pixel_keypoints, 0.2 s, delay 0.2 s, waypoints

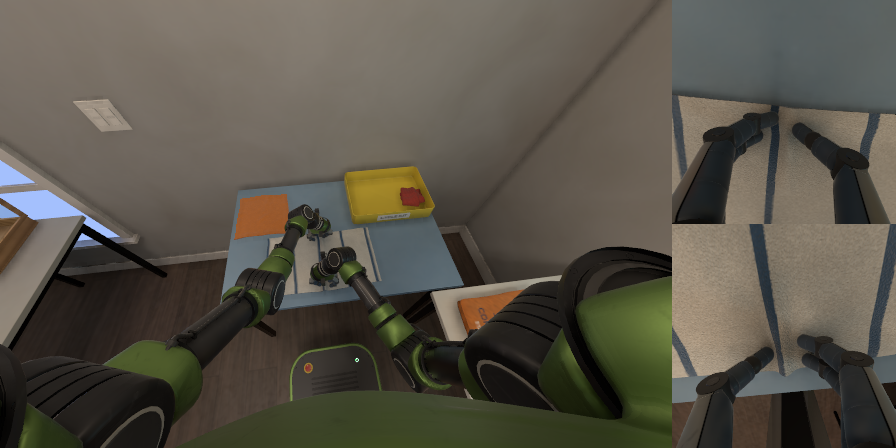R -48 243 920, 2 56 83, 99 -10 5, 27, tips 0 -20 146, 12 23 147, -12 27 146. L -74 57 1044, -7 41 91, 99 -8 11, 23, tips 0 18 146, 12 -14 146, -12 -30 147. Base. Head -8 56. Camera 1698, 0 -56 -83

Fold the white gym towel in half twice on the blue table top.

R486571504484589504492587503t500506500i500497499m500498500 L483502503486517502480518503t500491499i500506500m500500501 B500500500 E497498
